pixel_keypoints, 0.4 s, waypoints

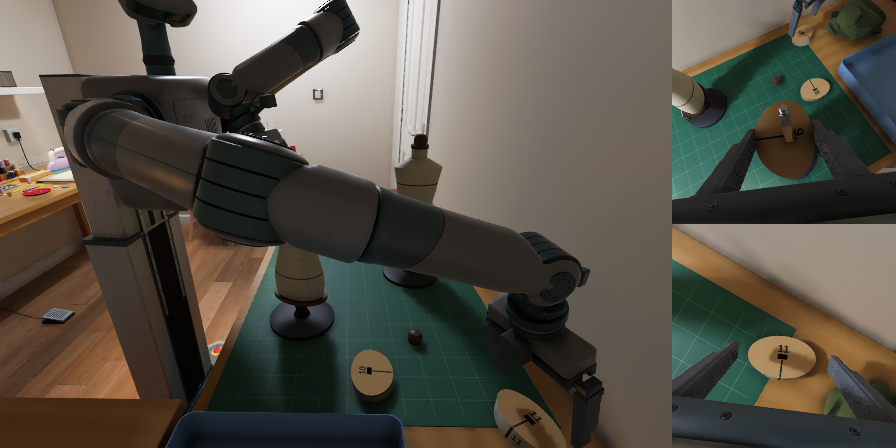R 313 269 514, 29 84 46, 34 37 -87, 128. L -83 -38 694, 53 84 12, -38 36 -85, 78. Base. Camera 528, -2 -92 -40

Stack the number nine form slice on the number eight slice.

R698679500662704500745822500 L429418517450502524470480510 B500500500
